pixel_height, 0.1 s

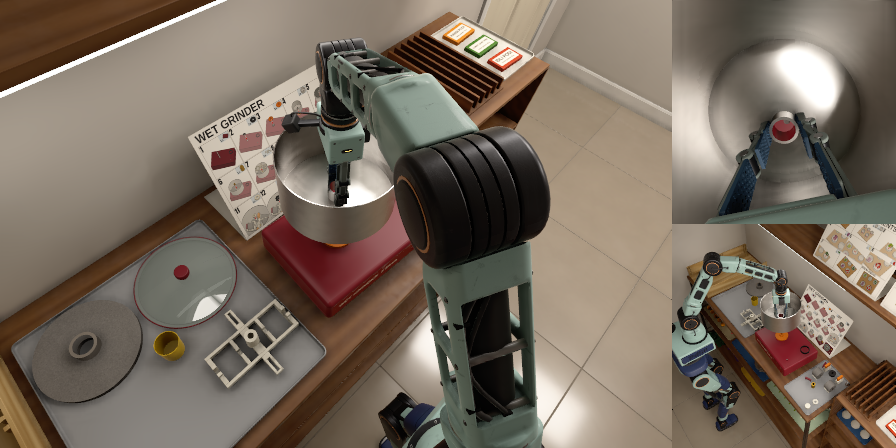R 30 646 505, 2 100 -1, -24 1 97, 39. Base. Camera 926, 3 84 54, 100 -4 0

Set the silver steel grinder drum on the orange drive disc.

R338189265501500500489 B500500500
